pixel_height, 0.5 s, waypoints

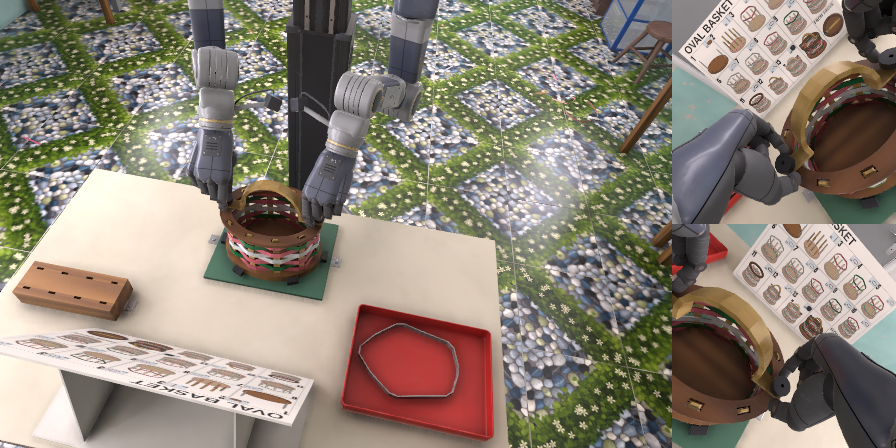R -166 664 598, 0 100 1, -6 1 -100, 15, tips 14 26 124, 16 68 125, 6 44 65, -9 40 58, -21 40 53. L 12 664 565, -1 100 1, 40 -1 91, 14, tips 16 -27 124, 16 -68 125, 6 -44 64, -9 -40 58, -22 -40 53. Base. Camera 813, 6 77 63, 100 -7 0

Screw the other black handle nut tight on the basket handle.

R224197149499403500492t501507499i501493499m500500508r500501507l500499505 L316214148500402499486t499490498i500507498m500500508r500499506l501500505 B500500500
